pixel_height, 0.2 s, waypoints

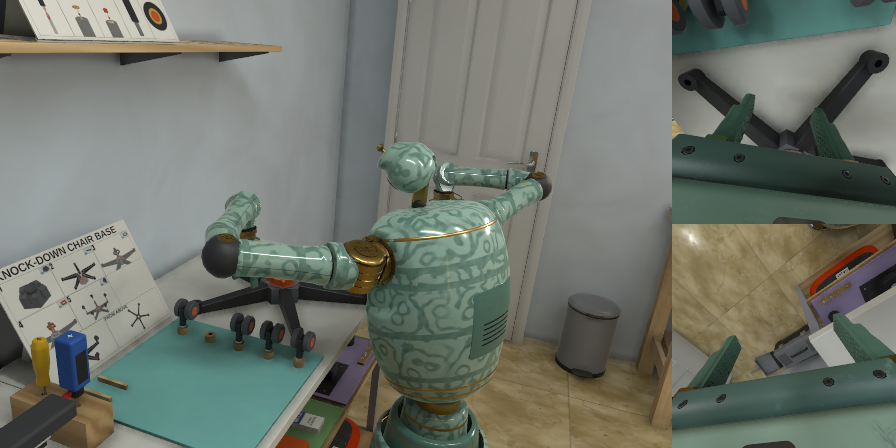R 400 631 1814, 0 100 1, -69 1 -72, 110. L -205 652 1389, 4 100 3, -75 1 66, 67. Base. Camera 791, 2 32 95, 100 -7 0

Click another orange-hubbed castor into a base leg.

R437232162499500500500 L220284131495484504500 B500500500
